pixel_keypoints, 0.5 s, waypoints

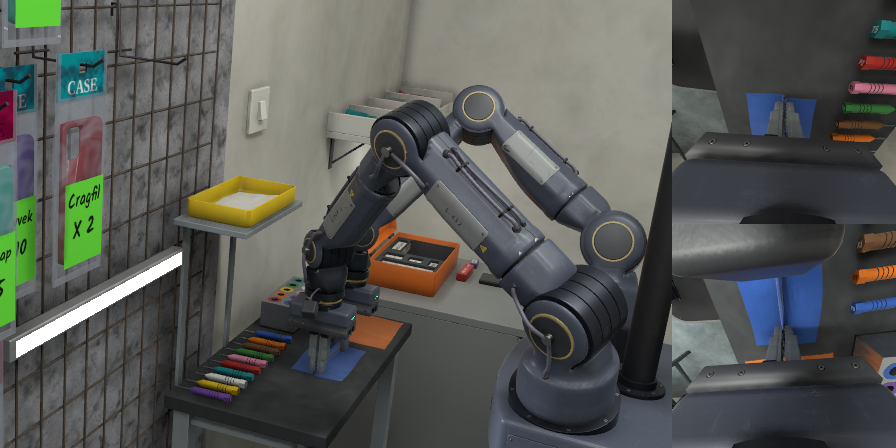R 10 226 1732, -12 96 23, -92 -20 33, 2. L -32 251 1632, -9 94 33, -93 -20 32, 3. Base. Camera 713, 10 -95 -28

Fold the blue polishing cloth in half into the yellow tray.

R518571494514663495501656496 L494599494478687496492694495 B500500500
